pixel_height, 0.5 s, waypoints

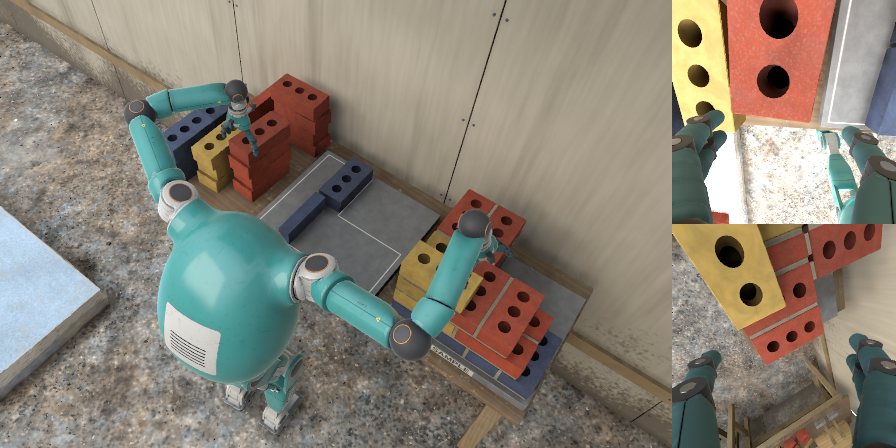R 436 1238 782, 35 93 10, 77 -35 54, 126, tips 0 -75 146, 12 74 147, -12 74 147. L -281 1407 1384, -4 100 4, 79 6 -61, 120, tips 0 69 145, 12 -68 146, -12 -68 147. Base. Camera 1704, 3 80 59, 100 -4 0

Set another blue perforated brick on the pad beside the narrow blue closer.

R484267467 L199121285501501501501t500500500i500500500m500500500 B500500500
